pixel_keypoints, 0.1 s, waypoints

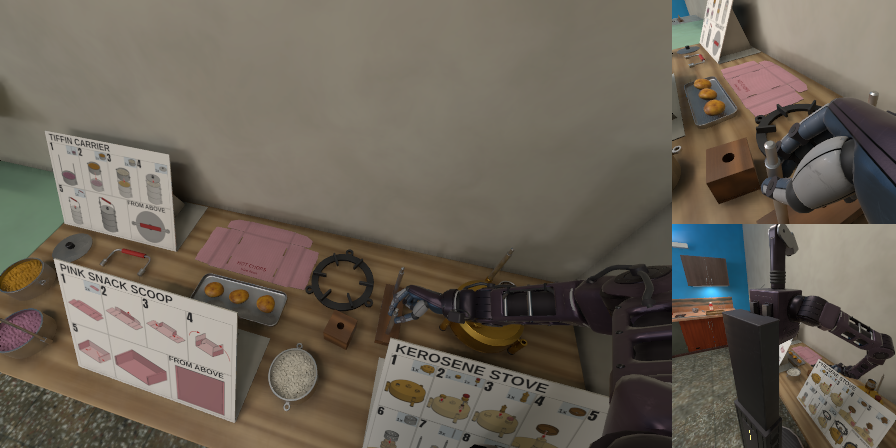R 135 205 709, -65 67 36, -43 -71 56, 6, tips 13 29 104, 20 47 105, 5 48 105, -8 33 49, -18 33 45. Base. Camera 818, 0 -62 -78

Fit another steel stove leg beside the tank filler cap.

R603575463563630470558619465t501514496i499492497m500494497r500501499l500500499 B500500500
